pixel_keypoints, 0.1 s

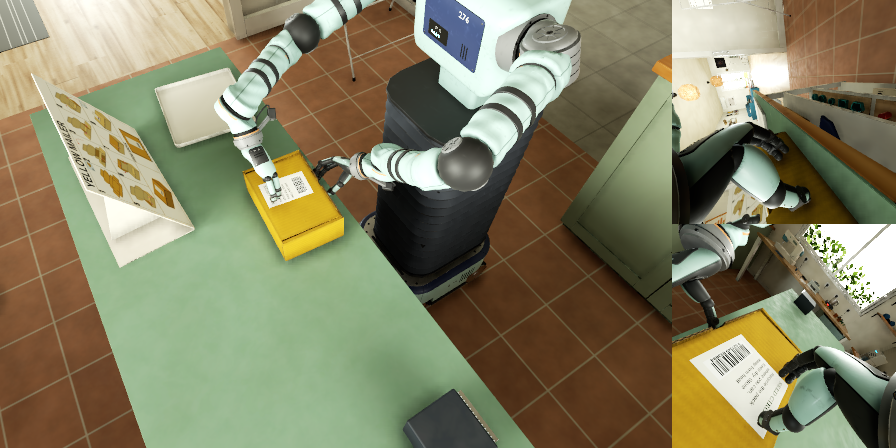R -156 -87 1097, 1 56 83, 47 72 -50, 49, tips 13 9 104, 18 70 106, 4 70 105. L -33 -100 1180, -69 62 38, 38 75 -54, 49, tips 13 -9 104, 17 -70 105, 3 -70 105. Base. Camera 1775, -1 -56 -83

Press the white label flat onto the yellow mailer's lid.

R427397511428434510440464510t500500500i500500500 L519392500490453502481428498t500500500i500500500m501500500 B500500500
